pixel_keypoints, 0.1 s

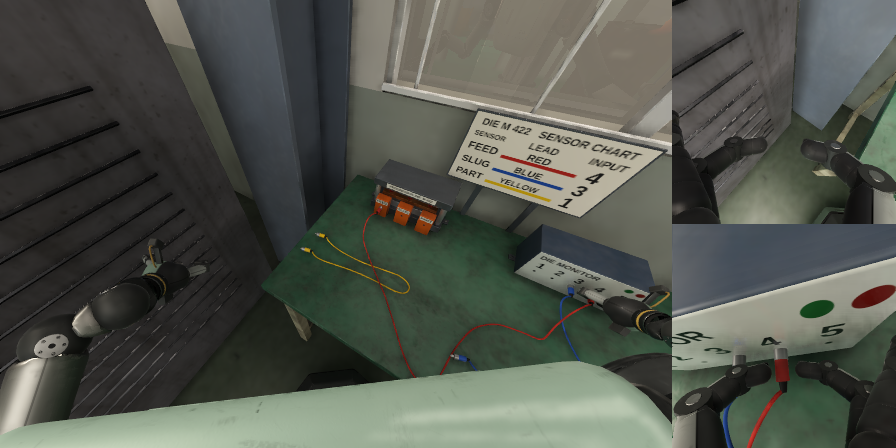R 773 227 677, 23 -2 97, 81 55 -18, 22, tips 0 -21 129, 23 103 128, 0 19 131, -23 102 130. L -408 109 624, -13 -15 98, 99 -2 13, 31, tips 0 25 129, 23 -102 129, 0 -24 131, -23 -103 129. Base. Camera 719, 0 -63 -77

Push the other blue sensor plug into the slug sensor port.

R795635500745603501762618499t500501500i500499501m500501500r500501499 L327582500366556501342557499t500500500i500500500m500500500r500500500 B500500500
